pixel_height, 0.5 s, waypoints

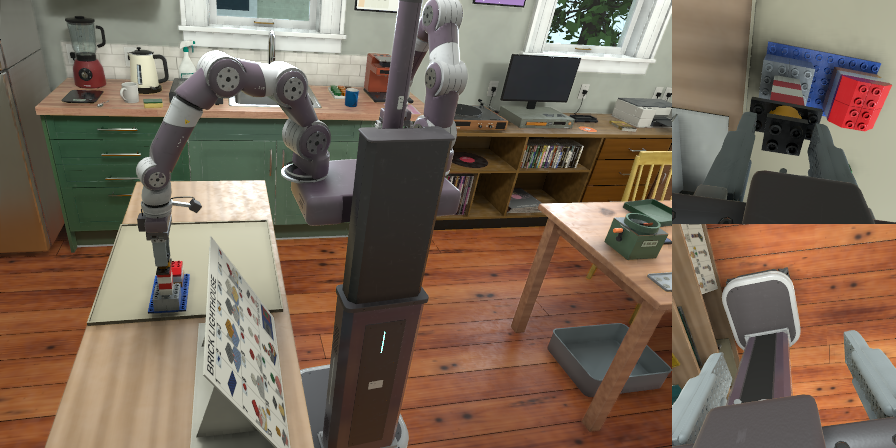R 236 563 1557, 0 100 0, 96 0 28, 94. L -380 701 1007, 0 100 0, -19 0 98, 45. Base. Camera 866, 4 50 87, 100 -8 0

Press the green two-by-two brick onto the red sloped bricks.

R390144304500500500500 L167246183500500500501 B500500500
